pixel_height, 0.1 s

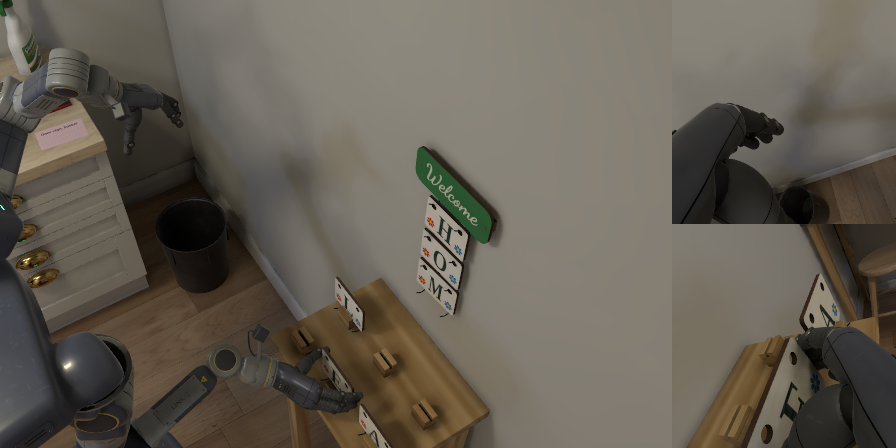R 6 1346 726, 78 38 50, 54 0 -84, 96, tips 16 -11 122, 21 111 120, 4 108 123, -12 109 120, -27 102 104. L -359 1003 1058, 0 100 0, -72 0 -70, 96, tips 15 12 123, 21 -106 124, 4 -106 125, -13 -107 122, -28 -104 102. Base. Camera 1428, 0 77 64, 100 0 0

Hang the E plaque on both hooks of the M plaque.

R339371084500500500495t499508501i500491503m500498500r500498501l499503498 L152134425500500500500 B500500500
